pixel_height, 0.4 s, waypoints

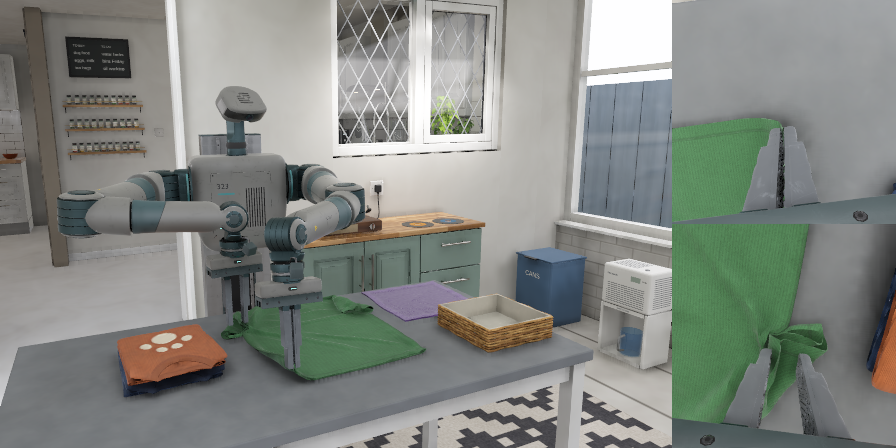R -255 480 1274, 0 100 0, -88 -1 -48, 28. L -96 476 1015, 3 99 -15, -90 -4 -43, 3. Base. Camera 517, 0 19 98, 100 1 0

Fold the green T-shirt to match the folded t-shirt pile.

R235323023500500500500 L291361040500500500499
